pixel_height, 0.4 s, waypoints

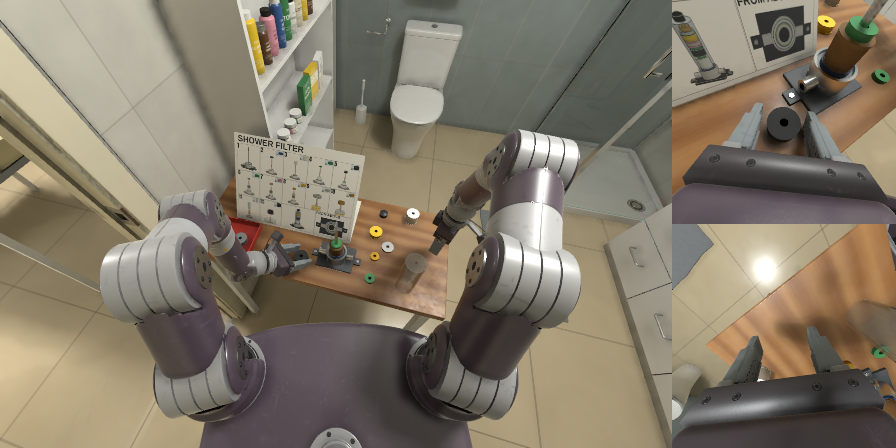R 319 724 419, 0 100 0, -64 0 -77, 64. L -112 793 410, 64 61 47, 59 0 -81, 58. Base. Head 0 56. Camera 815, 0 83 56, 100 0 0

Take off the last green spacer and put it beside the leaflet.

R439241091 L297255037500500500500 E500500
